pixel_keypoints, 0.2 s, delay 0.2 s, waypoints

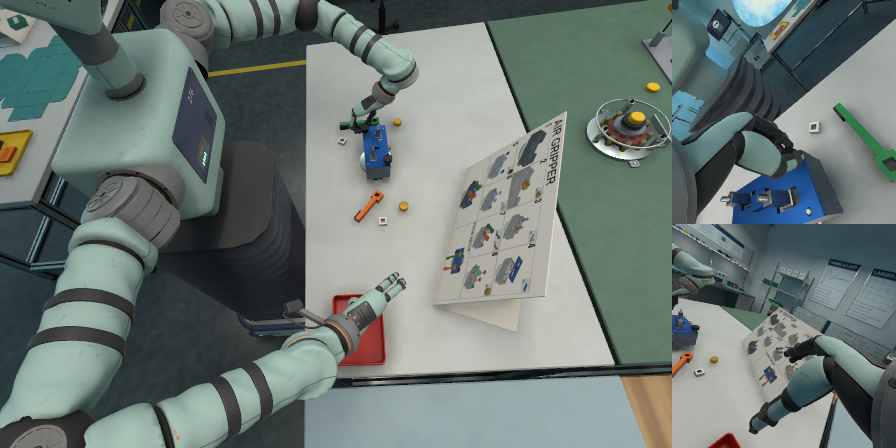R 71 125 636, 22 -7 97, 82 -52 -23, 81, tips 13 -10 103, 18 89 104, 3 90 105. L 83 -285 1000, 12 45 88, 96 -27 1, 12, tips 24 -30 102, 18 -55 105, 3 -56 105. Base. Camera 1714, -12 -45 -88

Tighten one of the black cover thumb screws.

R528631500514617500560579500 L525307498535352499519358498t494514502i499490500m500491500 B500500500
